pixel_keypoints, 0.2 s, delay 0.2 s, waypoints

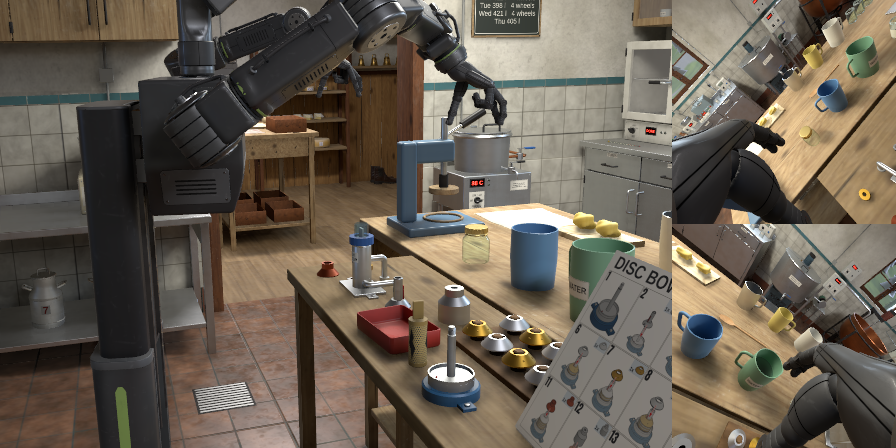R 272 -205 1415, 2 97 22, 99 -4 10, 81, tips 13 -11 103, 20 89 104, 5 90 105, -8 34 56, -18 33 50. L 7 -326 1799, 2 97 22, -99 4 -10, 81, tips 13 11 103, 20 -89 104, 5 -90 105, -9 -33 56, -18 -33 50. Base. Camera 546, -2 -97 -23

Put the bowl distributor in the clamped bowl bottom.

R626282514607375506643371520t500511501i500485501m500488500r500500500l501500500 L499240499483314502517314497t500489501i500515501m500512500r500500501l501500500 B500501500
